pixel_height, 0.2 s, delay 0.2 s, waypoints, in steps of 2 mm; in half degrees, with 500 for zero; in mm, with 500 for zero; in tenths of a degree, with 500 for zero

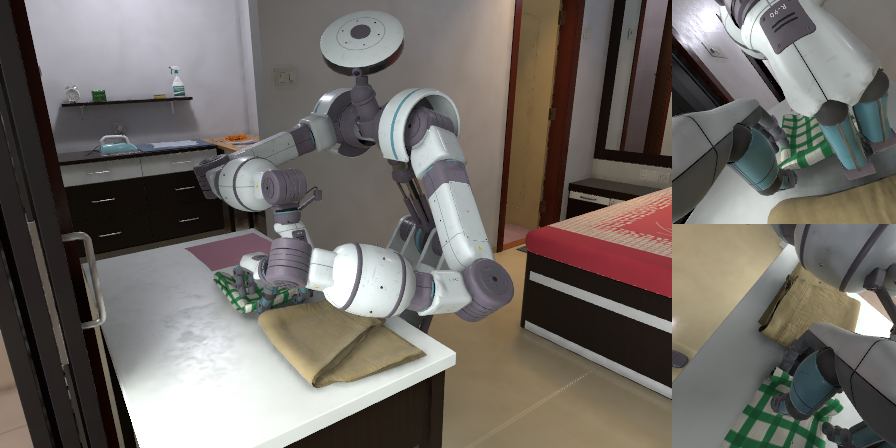R -114 492 1061, -25 91 33, 45 41 -79, 42, tips 21 27 153, 30 90 155, 6 89 155. L -208 494 1004, -27 91 32, 56 42 -72, 41, tips 21 -27 154, 30 -89 155, 6 -89 155. Base. Camera 1394, -1 30 95, 100 3 0

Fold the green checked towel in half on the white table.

R296283453499500499503t500498500i500501500m500501500 L254296451499500499503t500502500i500499500m500499500 B500500500
